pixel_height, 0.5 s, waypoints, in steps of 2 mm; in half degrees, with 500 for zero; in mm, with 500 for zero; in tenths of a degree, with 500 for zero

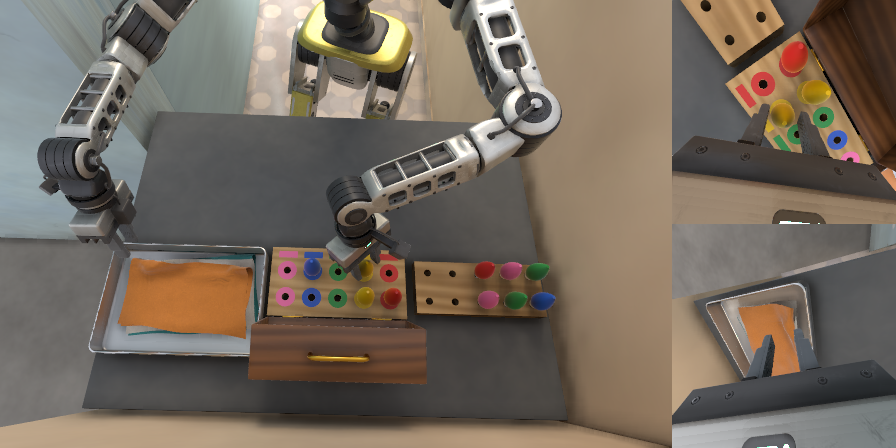R -389 672 222, -1 95 -32, 2 32 95, 28. L 76 693 188, 21 95 -23, -74 0 -67, 41. Base. Camera 1561, 2 93 37, 100 -2 0

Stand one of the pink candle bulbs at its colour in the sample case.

R125243445 L386261464 B500500500
